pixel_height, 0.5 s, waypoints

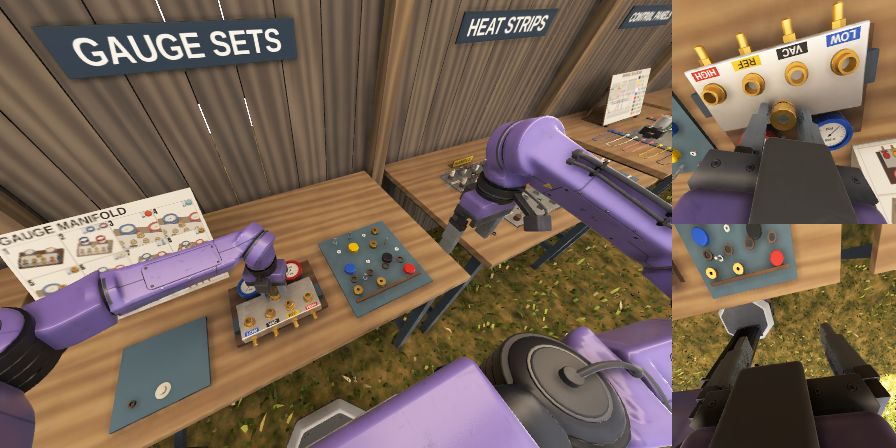R 281 371 317, 0 100 0, 92 0 40, 94. L -172 577 298, 0 100 0, -100 0 -1, 41. Base. Camera 644, 0 72 70, 100 0 0

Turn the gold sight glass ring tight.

R465237274 L273290067500368500500 B500500500
